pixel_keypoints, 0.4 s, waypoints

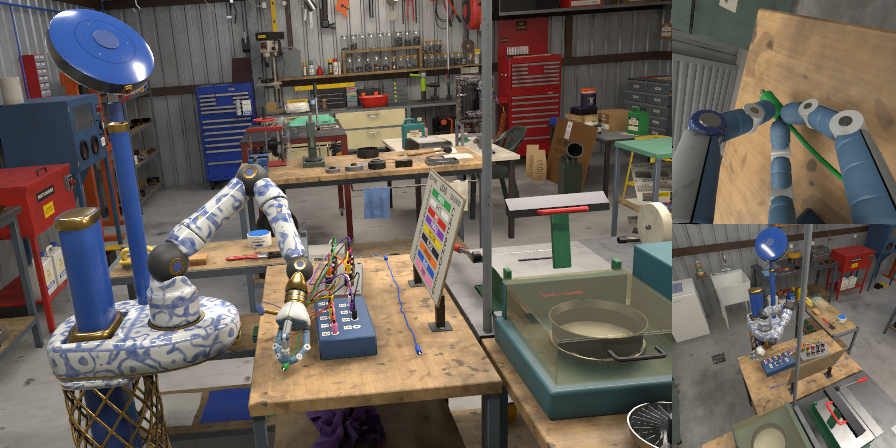R -120 340 1568, -9 86 -51, 18 51 84, 7, tips 0 -18 147, 9 0 143, -8 1 143. Base. Camera 1685, -7 -96 -27

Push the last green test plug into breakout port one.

R453559494449623498457627500t500501500i482496489m517496489
